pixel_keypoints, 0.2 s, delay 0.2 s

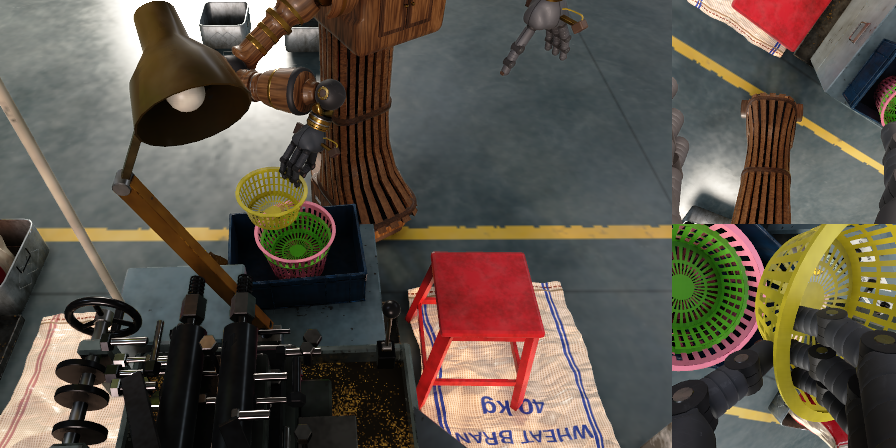R -108 -122 1435, -40 85 33, -55 7 -83, 0, tips 0 -13 144, 23 11 146, 0 5 145, -23 10 146. L 436 -368 1216, 0 65 76, -86 39 -32, 126, tips 0 76 145, 23 -74 147, 0 -74 147, -23 -74 147. Camera 1998, 0 -65 -76

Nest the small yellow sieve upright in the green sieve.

R479375568467435562466436566t500513494i500492497m500495498r500494498 L709176500669266500718238500
